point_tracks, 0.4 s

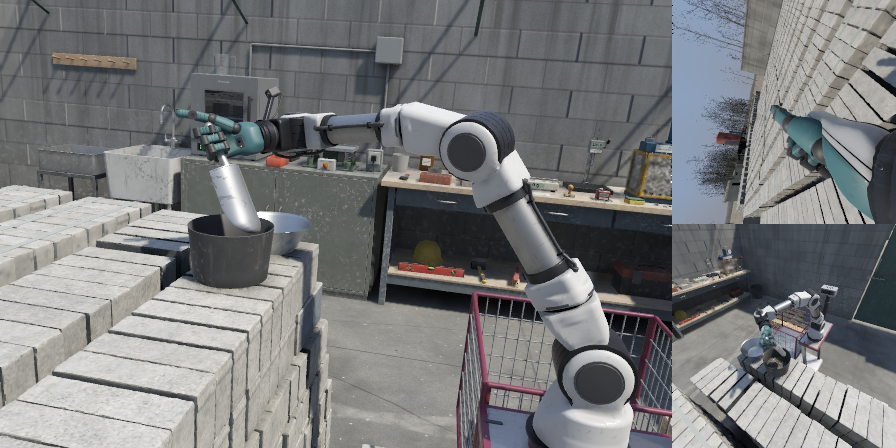R -232 -160 926, -20 4 -98, -93 30 20, 0, tips 70 93 80, 22 42 63, 6 40 54, -12 41 47. Camera 1481, 7 -96 -26
0: (227.7, 137.9, 1.044)
1: (205.2, 127.8, 0.924)
2: (194.9, 131.7, 0.929)
3: (0.070, 0.093, 0.080)
4: (0.022, 0.042, 0.063)
5: (0.006, 0.040, 0.054)
6: (-0.012, 0.041, 0.047)

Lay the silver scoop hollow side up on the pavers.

0: (223.2, 162.9, 1.057)
1: (203.9, 155.5, 0.937)
2: (193.6, 159.4, 0.940)
3: (0.064, 0.096, 0.079)
4: (0.022, 0.043, 0.060)
5: (0.005, 0.043, 0.054)
6: (-0.012, 0.043, 0.047)
